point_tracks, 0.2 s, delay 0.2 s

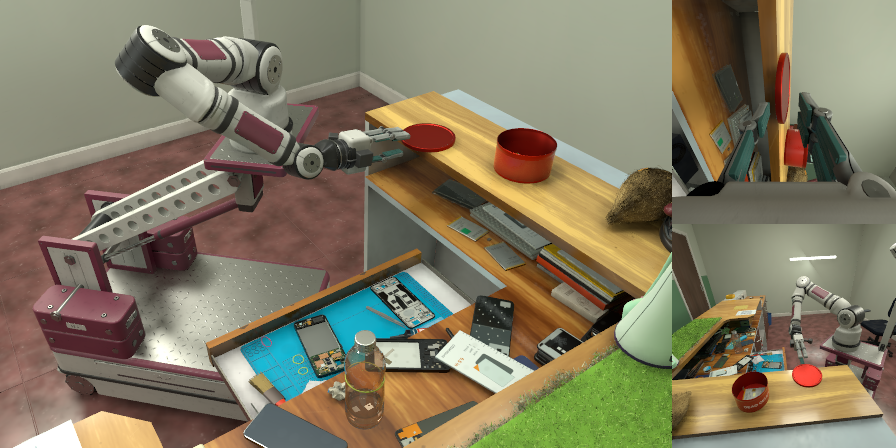R 137 -182 1364, 84 -21 51, 11 -84 -53, 37. Camera 980, -2 -80 -60
0: (351.9, 150.8, 1.304)
1: (393.3, 154.1, 1.379)
2: (397.3, 131.4, 1.349)

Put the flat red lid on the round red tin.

0: (358.5, 160.7, 1.330)
1: (401.0, 155.8, 1.397)
2: (402.2, 135.4, 1.365)
